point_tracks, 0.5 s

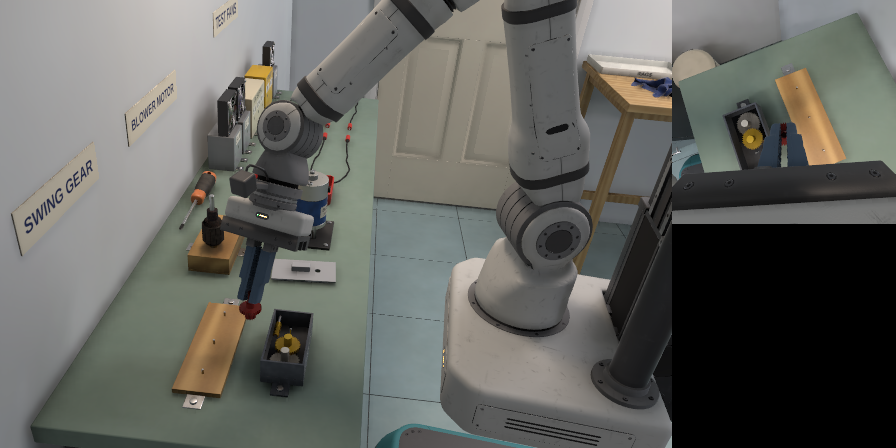R -115 93 792, -25 97 7, -93 -26 28, 6. Camera 589, 7 -86 -51
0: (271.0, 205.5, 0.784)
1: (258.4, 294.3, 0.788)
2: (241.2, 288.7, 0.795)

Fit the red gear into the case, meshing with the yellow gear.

0: (311.7, 211.5, 0.797)
1: (297.4, 298.2, 0.803)
2: (284.2, 294.0, 0.808)
